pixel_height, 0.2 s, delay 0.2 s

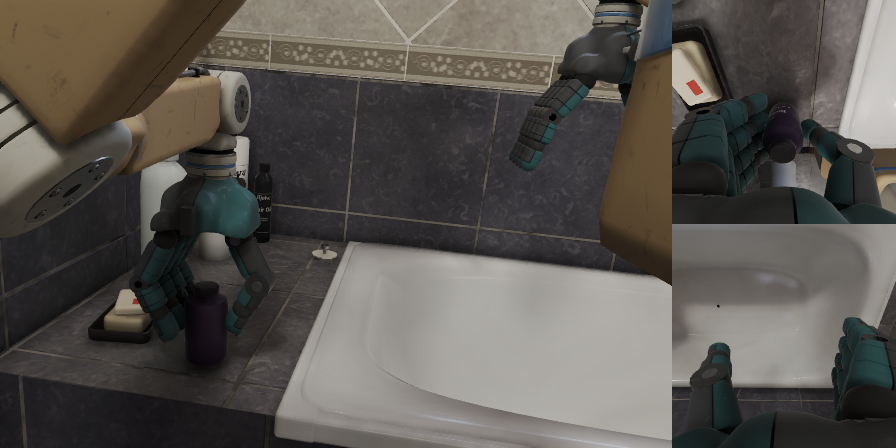R 379 78 793, 0 100 0, -99 0 14, 156, tips 0 -96 181, 43 93 184, 14 93 184, -14 93 184, -43 93 184. L -141 301 646, 0 100 0, 99 0 -14, 44, tips 0 37 180, 43 -33 183, 14 -33 183, -14 -33 183, -43 -33 183. Camera 373, 2 26 97, 100 -8 0

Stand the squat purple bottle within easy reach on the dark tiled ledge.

R588156295500500500500 L207315066500500500485t500489497i500505499m500505499r500506499l500505499
